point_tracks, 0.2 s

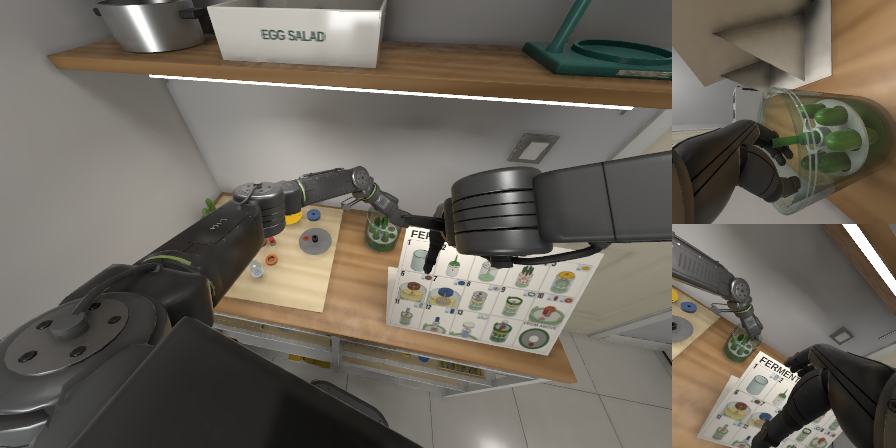R 169 36 391, 0 65 76, 41 -69 60, 81, tips 13 -10 103, 18 89 104, 3 90 105, -11 90 102, -24 88 86. L 176 -39 768, 33 13 94, -77 -54 34, 21, tips 12 -23 104, 20 -57 106, 6 -56 105, -8 -35 54, -19 -33 48. Base. Head 24 49. Camera 1538, 0 -65 -76
0: (461.0, 191.5, 0.300)
1: (427.0, 266.9, 0.361)
2: (435.7, 223.6, 0.421)
3: (0.013, -0.010, 0.103)
4: (0.018, 0.089, 0.104)
5: (0.003, 0.090, 0.105)
6: (-0.011, 0.090, 0.102)
7: (-0.024, 0.088, 0.086)
10: (381.6, 204.5, 0.656)
11: (381.2, 208.5, 0.775)
12: (391.4, 214.9, 0.761)
13: (0.012, -0.023, 0.104)
14: (0.020, -0.057, 0.106)
15: (0.006, -0.056, 0.105)
16: (-0.008, -0.035, 0.054)
17: (-0.019, -0.033, 0.048)
base: (0.000, 0.000, 0.000)
head: (0.419, 0.860)

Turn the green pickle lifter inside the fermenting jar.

0: (460.7, 191.8, 0.300)
1: (426.8, 267.2, 0.361)
2: (435.6, 223.8, 0.421)
10: (383.9, 192.6, 0.619)
11: (383.1, 198.9, 0.738)
12: (393.9, 205.4, 0.724)
13: (0.013, -0.023, 0.104)
14: (0.020, -0.056, 0.106)
15: (0.006, -0.057, 0.106)
17: (-0.018, -0.033, 0.049)
